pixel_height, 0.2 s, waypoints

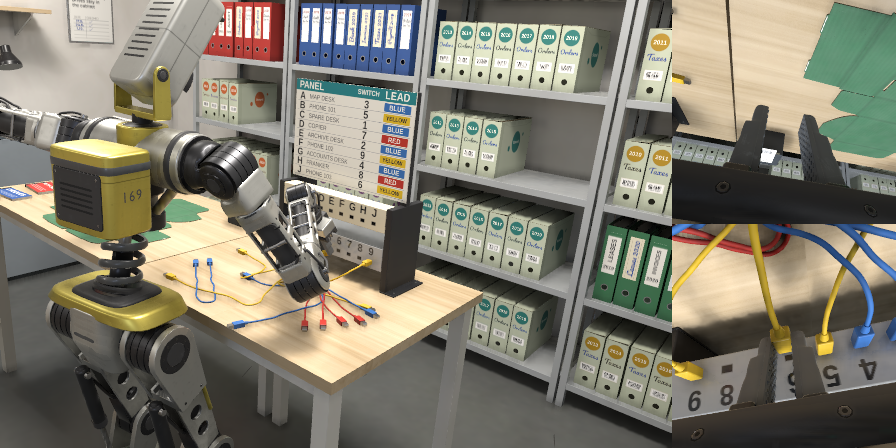R 9 550 1519, 37 82 44, -76 0 65, 15. L -545 462 1686, 32 87 38, -76 0 65, 29. Base. Camera 647, 2 30 95, 100 -7 0

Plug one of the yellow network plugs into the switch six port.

R328249092500500500485 B500500500
